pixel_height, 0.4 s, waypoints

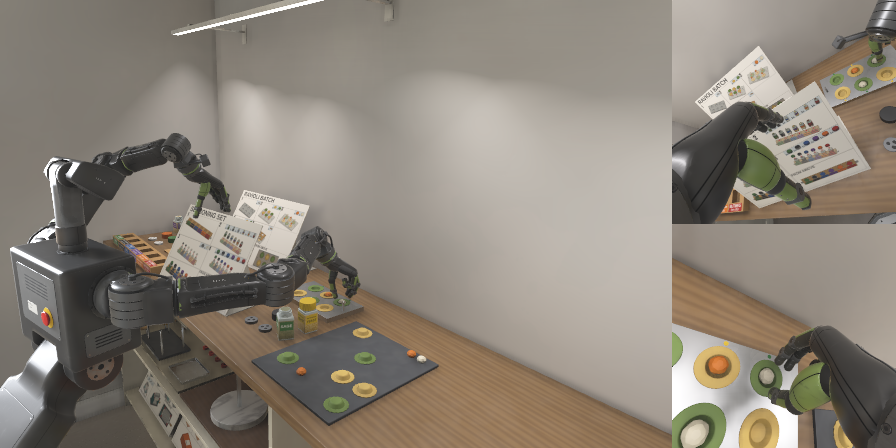R 38 592 1398, 0 100 0, 93 0 38, 30, tips 15 24 125, 24 68 126, 6 69 126, -10 41 63, -21 40 57. L -367 328 1382, 0 100 0, -60 0 -80, 96, tips 15 12 123, 21 -106 124, 4 -106 125, -13 -107 122, -28 -104 102. Base. Camera 645, 1 25 97, 100 -3 0

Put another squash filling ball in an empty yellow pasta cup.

R343300069501498500504t500498500i499503500m500502500r500500503l500500501 L211210317500500500500 B500500500
